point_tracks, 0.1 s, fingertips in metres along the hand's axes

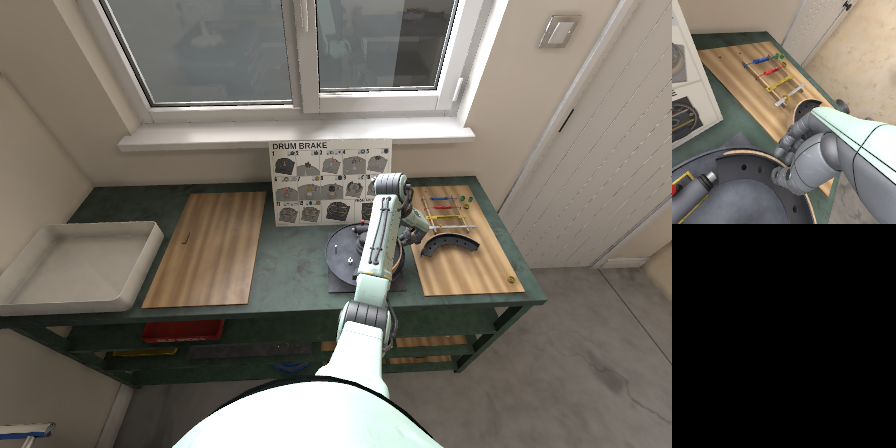R 203 50 931, -20 70 69, 94 -5 32, 14, tips 20 40 149, 31 72 150, 8 73 150, -13 48 79. Base. Head -14 48. Camera 804, 0 -67 -74
0: (412.8, 211.4, 0.848)
1: (393.7, 238.9, 0.925)
2: (403.0, 238.2, 0.936)
3 thumb: (0.020, 0.040, 0.149)
4 index: (0.031, 0.072, 0.150)
5 middle: (0.008, 0.073, 0.150)
6 ring: (-0.013, 0.048, 0.079)
base: (0.000, 0.000, 0.000)
head: (-0.248, 0.834)

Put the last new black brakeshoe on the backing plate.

0: (413.5, 209.0, 0.841)
1: (393.4, 236.9, 0.917)
2: (404.3, 236.1, 0.930)
3 thumb: (0.020, 0.037, 0.149)
4 index: (0.031, 0.075, 0.150)
5 middle: (0.008, 0.076, 0.150)
6 ring: (-0.013, 0.048, 0.080)
